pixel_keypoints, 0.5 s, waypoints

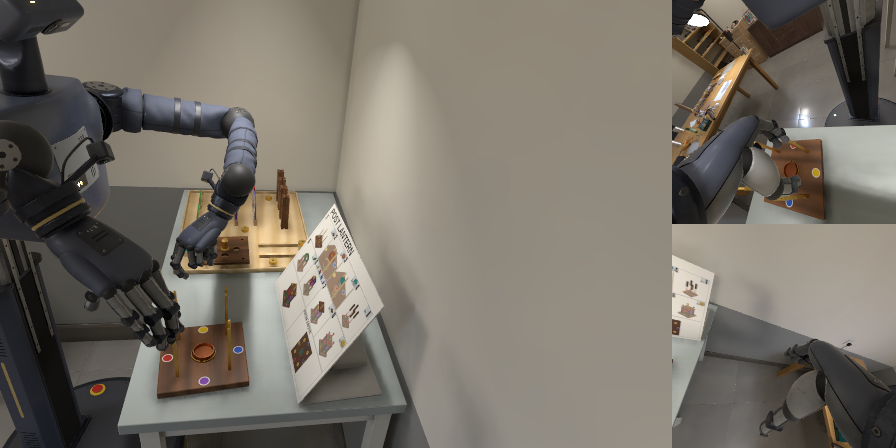R -254 114 549, -11 86 50, 96 23 -18, 96, tips 15 -12 123, 21 106 124, 4 106 125, -13 107 122, -28 104 102. L -316 96 1001, -10 86 51, 71 -30 64, 52, tips 15 -13 124, 24 -80 125, 6 -80 125, -10 -40 66, -21 -39 60. Base. Camera 817, 11 -86 -50

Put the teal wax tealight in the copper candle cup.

R284513499t500500500 L353465667363514660347533655t500500500i500500500m500500500r500501499l500500500 B500500500
